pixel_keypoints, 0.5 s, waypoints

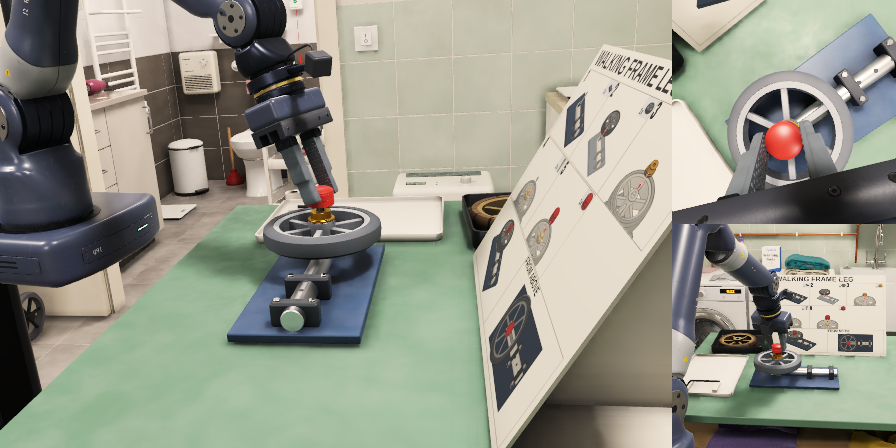R -21 -42 816, 37 92 12, -48 30 -82, 33. Base. Camera 1170, -7 -95 -30

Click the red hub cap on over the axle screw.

R446326504487458488478465521 B500500500
